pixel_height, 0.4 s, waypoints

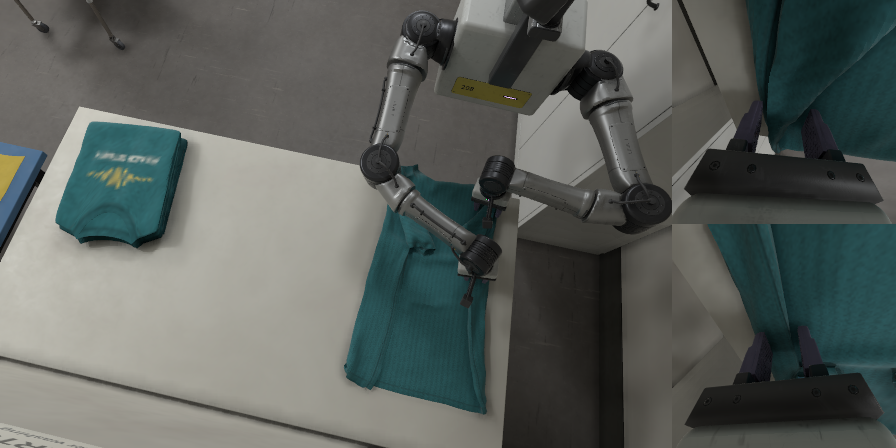R 421 1109 255, 27 96 -5, -94 27 21, 35. L 480 1108 454, 23 97 -12, -86 26 44, 50. Base. Camera 1138, 3 94 34, 100 -3 0

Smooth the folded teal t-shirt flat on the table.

R474274024500500500500 L487206026500500500499 B500500500
